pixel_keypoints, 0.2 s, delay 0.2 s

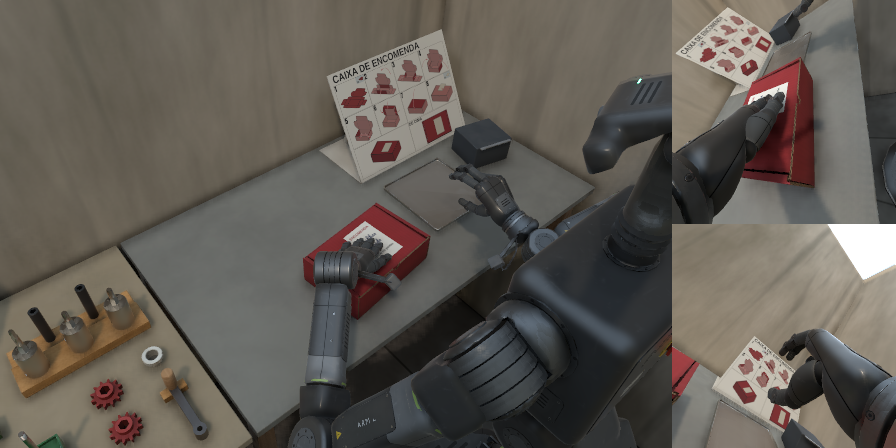R 282 -80 1251, -51 -27 82, -31 -83 -47, 55, tips 15 12 124, 24 82 126, 6 82 125, -10 40 66, -21 40 59. L 60 134 1203, 7 64 76, -30 74 -60, 32, tips 55 -104 75, 27 -145 95, 5 -156 99, -18 -147 96, -40 -122 85. Base. Camera 1838, 0 -71 -71

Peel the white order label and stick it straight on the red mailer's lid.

R665457506629462507621415504t500496500i500504500m500504500r500500500l500500500 L525541504524602505528583498t501500500i500500500m501510510r501503503l499500501 B500500500
